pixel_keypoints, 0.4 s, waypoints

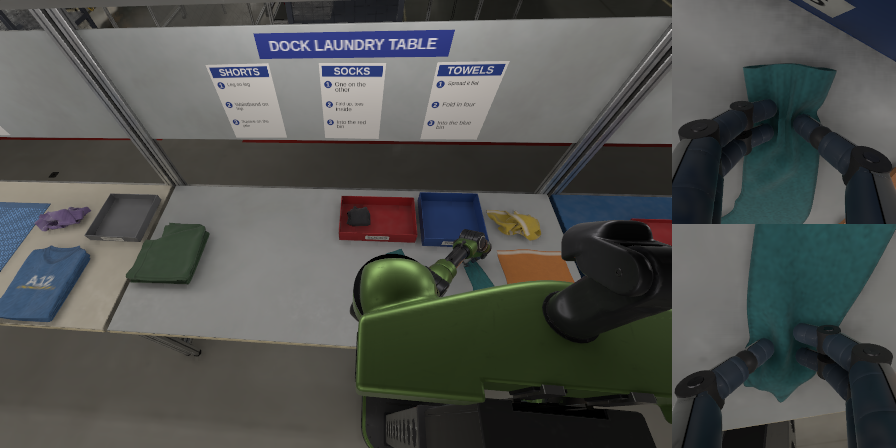R 555 392 1185, 5 55 83, 97 15 -16, 17, tips 0 -17 145, 12 16 146, -12 17 146. L 596 166 1333, 5 55 83, 96 -25 10, 15, tips 0 17 145, 12 -15 146, -12 -16 146. Base. Camera 1248, -5 -55 -83

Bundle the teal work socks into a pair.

R650633502636646501641648502t500507500i500494500m500493500 L641536501634554501630556502t500492500i500508500m500506500 B500500500
